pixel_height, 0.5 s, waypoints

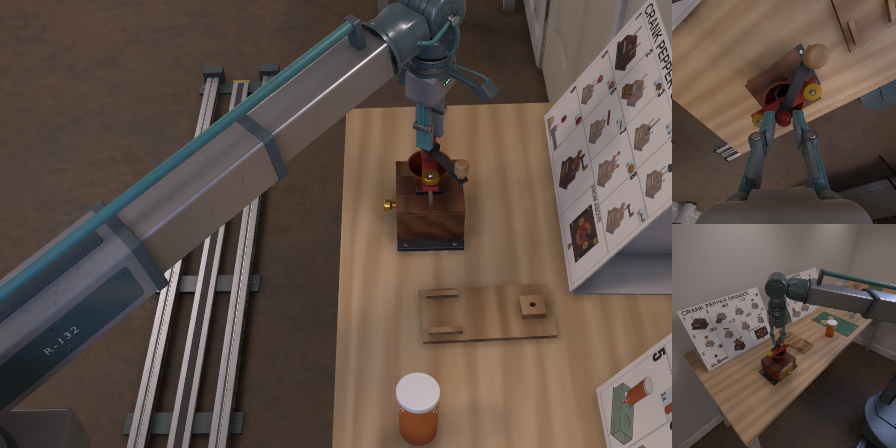R 83 910 1036, 0 100 0, -53 0 -85, 23. Camera 1096, -5 73 68, 100 7 0

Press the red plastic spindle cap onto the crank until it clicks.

R429127198500500500512
